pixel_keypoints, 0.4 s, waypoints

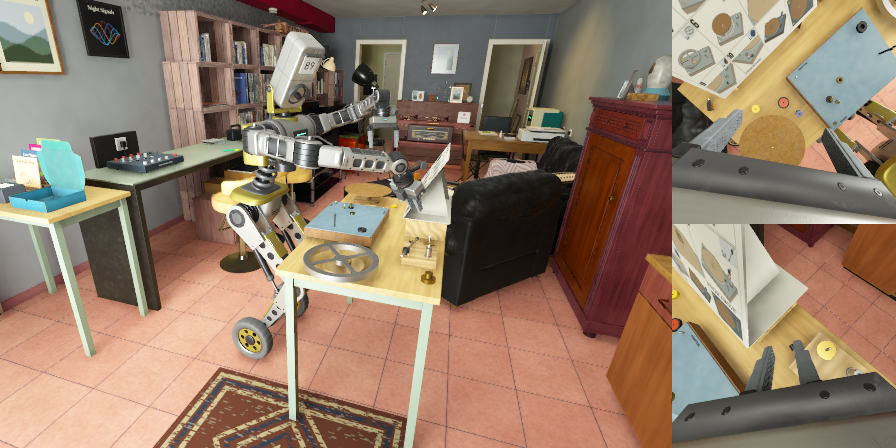R 285 -63 1310, 43 64 63, 62 30 -72, 28. L 212 -351 1623, 5 99 13, -96 8 -27, 110. Base. Camera 581, 2 -93 -37

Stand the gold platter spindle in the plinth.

R575468490591499473596506465 L545340500 B500500500
